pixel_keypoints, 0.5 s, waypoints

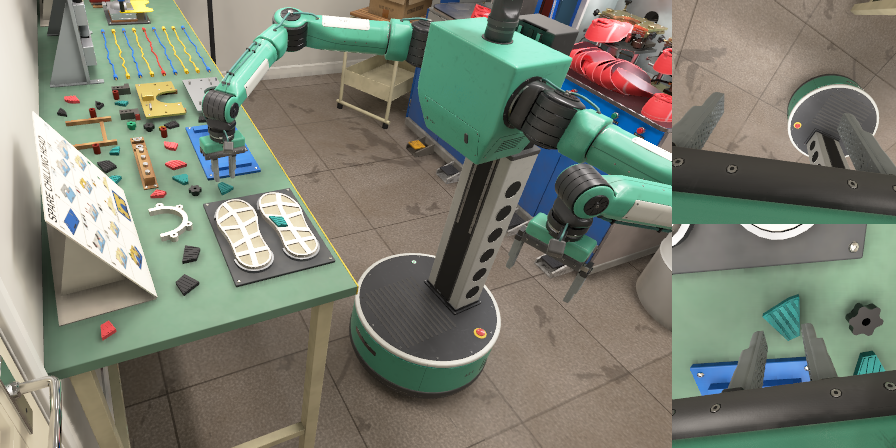R -312 -137 1371, -10 76 64, -86 26 -44, 34. L 395 105 953, -9 77 63, -72 -49 49, 110. Base. Camera 1700, 9 -77 -63

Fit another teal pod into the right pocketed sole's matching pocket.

R387383511402435511377441509 L725509500
